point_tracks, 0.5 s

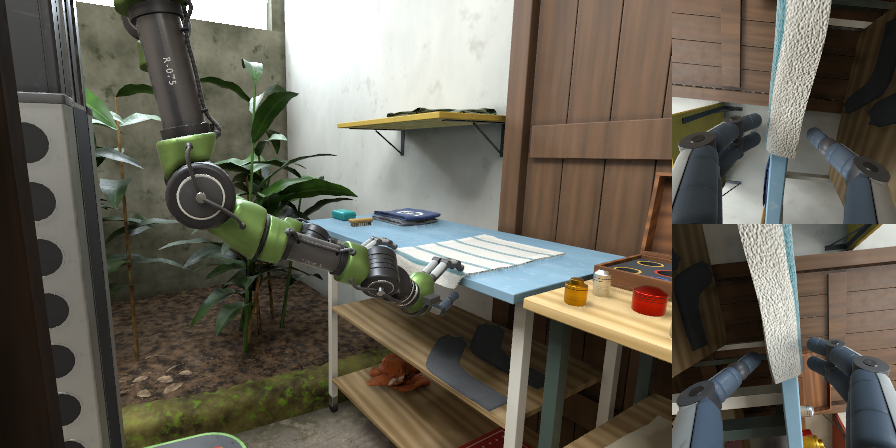R 262 129 904, 80 -14 58, -3 -98 -20, 50, tips 0 -34 145, 12 33 146, -12 33 146. L 147 92 1104, 92 -10 37, 3 98 19, 50, tips 0 34 146, 12 -32 146, -12 -33 147. Base. Camera 1073, 0 -98 -18
0: (415.4, 293.5, 0.834)
1: (452.0, 295.6, 0.911)
2: (453.0, 265.6, 0.897)
3: (0.000, -0.034, 0.145)
4: (0.012, 0.033, 0.146)
5: (-0.012, 0.033, 0.146)
10: (348.8, 263.1, 1.059)
11: (389.0, 269.2, 1.111)
12: (388.8, 244.4, 1.097)
13: (0.000, 0.034, 0.146)
14: (0.012, -0.032, 0.146)
15: (-0.012, -0.033, 0.147)
base: (0.000, 0.000, 0.000)

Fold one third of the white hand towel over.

0: (415.4, 291.3, 0.834)
1: (452.2, 291.2, 0.909)
2: (452.9, 265.4, 0.897)
3: (0.000, -0.030, 0.145)
4: (0.012, 0.028, 0.146)
5: (-0.012, 0.028, 0.146)
10: (348.8, 261.3, 1.058)
11: (389.0, 265.8, 1.108)
12: (388.9, 244.5, 1.097)
13: (0.000, 0.030, 0.146)
14: (0.012, -0.028, 0.146)
15: (-0.012, -0.028, 0.147)
